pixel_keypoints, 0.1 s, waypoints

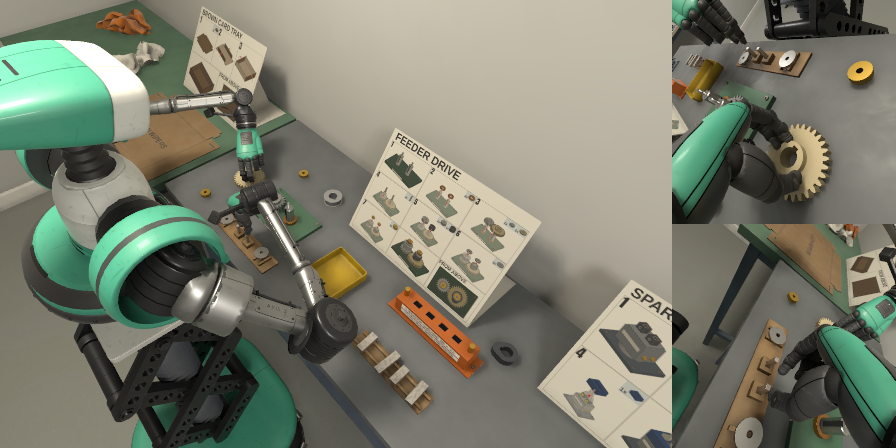R -239 7 1150, 0 66 76, -59 -61 53, 10, tips 15 29 124, 15 64 125, 6 44 74, -10 41 66, -21 39 59. L -269 -157 1360, 2 67 74, -13 -74 66, 34, tips 15 -22 124, 24 -71 125, 5 -71 125, -10 -40 62, -21 -39 56. Base. Camera 938, 0 -67 -75

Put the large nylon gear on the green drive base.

R400455501410508503406500499t500500500i501500500m500500499r500499500l501500500 L406376500412416496412429503t503467488i498518495m500517493r500500499l501500500 B501501500
